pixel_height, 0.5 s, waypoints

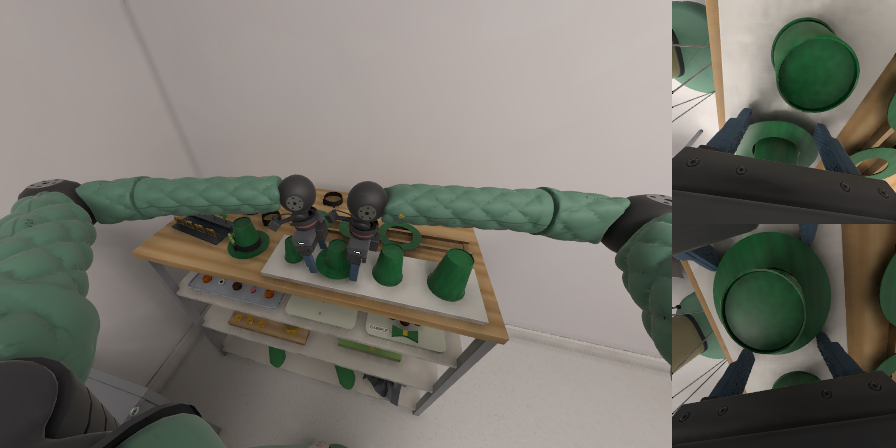R 57 482 404, -5 100 1, 25 0 97, 81. L -50 482 431, 19 98 -4, 24 -1 97, 81. Base. Head 14 39. Camera 520, 0 64 77, 100 0 0

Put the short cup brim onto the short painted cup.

R356264033500500501512 L317257032500500499512 B500500500 E501500
